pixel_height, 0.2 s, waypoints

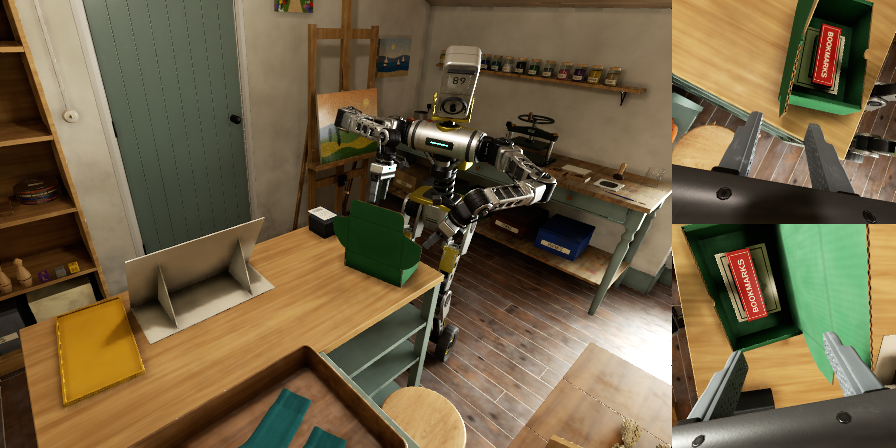R 168 555 1218, -12 98 -17, -55 -21 -81, 71. L 322 616 1024, -44 84 33, 56 -3 83, 40. Base. Camera 845, 2 48 88, 100 -4 0

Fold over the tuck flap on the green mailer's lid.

R372186334505499492500 L429240229500500500500 B500500500
